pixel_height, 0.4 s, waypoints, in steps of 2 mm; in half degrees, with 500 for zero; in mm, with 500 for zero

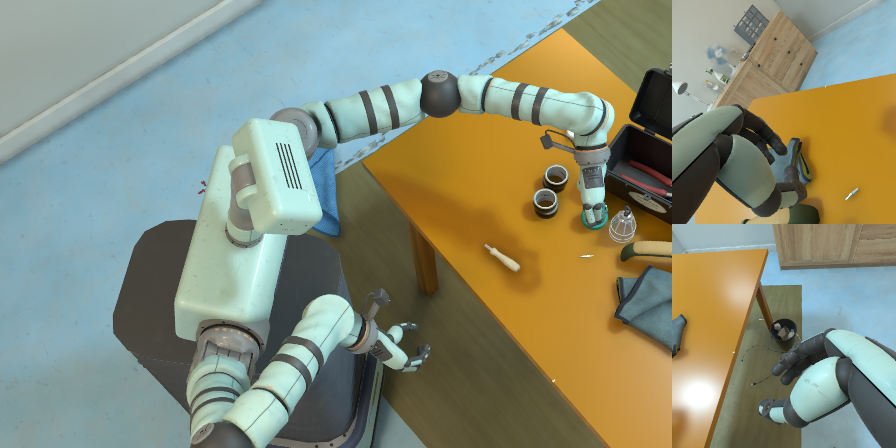R -74 1488 568, 51 66 56, 35 43 -83, 26, tips 13 20 105, 20 59 105, 5 59 105. L 258 1594 839, 4 99 -17, -6 17 98, 7, tips 14 -25 91, 15 -53 92, 5 -37 62. Camera 2479, -13 87 47, 99 14 0

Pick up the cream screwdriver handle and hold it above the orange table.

R416338496500500500499t500500500i500500499m500499500 L590235420519514503499t500500500i500500500m499500500
